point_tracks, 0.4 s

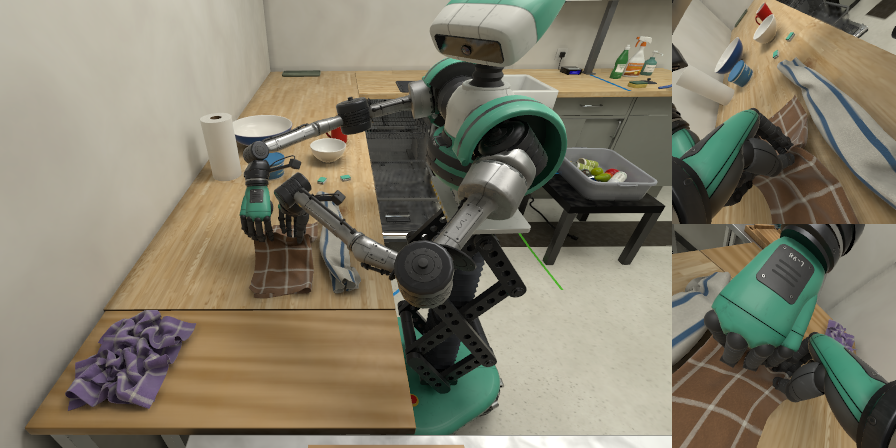R -185 34 956, 1 82 58, 6 57 -82, 0, tips 16 35 124, 26 48 125, 4 48 125, -13 47 122, -28 49 109. L -97 31 958, -7 83 56, 6 56 -82, 0, tips 15 -35 125, 23 -50 126, 5 -49 127, -13 -48 123, -27 -49 109. Base. Camera 1557, -1 -82 -57
0: (260.1, 197.3, 0.887)
1: (266.5, 233.5, 0.964)
2: (265.8, 238.0, 0.948)
3: (0.016, 0.035, 0.124)
4: (0.026, 0.048, 0.125)
5: (0.004, 0.048, 0.125)
6: (-0.013, 0.047, 0.122)
7: (-0.028, 0.049, 0.109)
10: (299.4, 195.6, 0.891)
11: (298.8, 236.6, 0.950)
12: (298.9, 232.2, 0.967)
13: (0.015, -0.035, 0.125)
14: (0.023, -0.050, 0.126)
15: (0.005, -0.049, 0.127)
16: (-0.013, -0.048, 0.123)
17: (-0.027, -0.049, 0.109)
base: (0.000, 0.000, 0.000)

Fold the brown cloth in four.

0: (259.3, 194.5, 0.883)
1: (265.7, 231.1, 0.960)
2: (265.0, 235.6, 0.944)
3: (0.018, 0.059, 0.115)
4: (0.019, 0.035, 0.120)
5: (0.005, 0.042, 0.122)
7: (-0.028, 0.050, 0.109)
10: (298.9, 192.8, 0.887)
11: (298.3, 234.2, 0.946)
12: (298.5, 229.9, 0.962)
13: (0.018, -0.062, 0.114)
14: (0.020, -0.038, 0.120)
15: (0.005, -0.040, 0.122)
16: (-0.012, -0.048, 0.122)
